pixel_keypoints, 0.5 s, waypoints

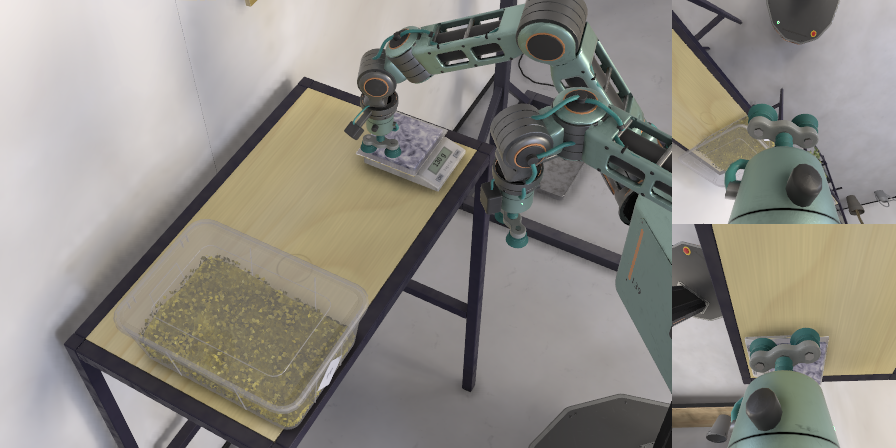R 86 -143 1831, 6 65 76, -94 -22 26, 40. L 260 5 1417, 7 64 77, 23 74 -63, 40. Camera 1459, -7 -64 -77

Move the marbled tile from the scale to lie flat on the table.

R571277549584351546559337549 L679422500
